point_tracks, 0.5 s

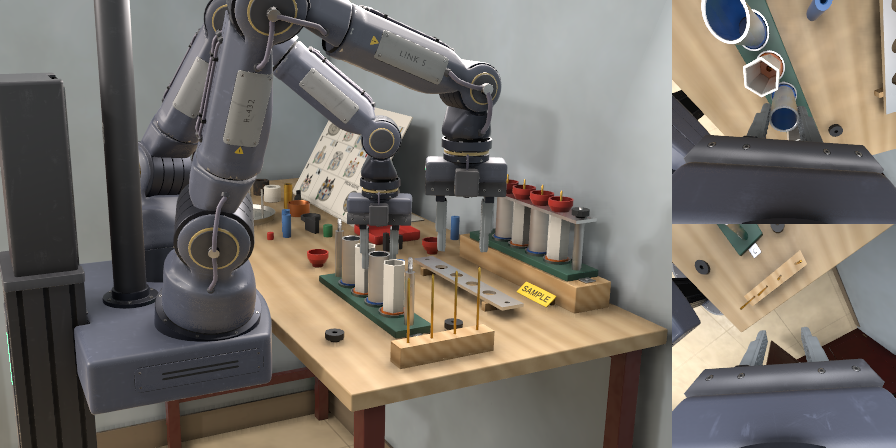R 182 26 1221, 0 96 26, 100 2 -9, 49. L 77 67 1510, 0 97 26, 99 2 -10, 38. Base. Camera 549, 0 -97 -26
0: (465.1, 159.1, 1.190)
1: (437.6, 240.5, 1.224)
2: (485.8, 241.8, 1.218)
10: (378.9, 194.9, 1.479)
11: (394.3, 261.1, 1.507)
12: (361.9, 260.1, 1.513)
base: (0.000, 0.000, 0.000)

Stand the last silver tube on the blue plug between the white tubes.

0: (465.4, 159.1, 1.190)
1: (437.8, 240.5, 1.224)
2: (486.1, 241.8, 1.218)
10: (378.9, 200.5, 1.482)
11: (383.4, 266.2, 1.512)
12: (372.2, 265.8, 1.514)
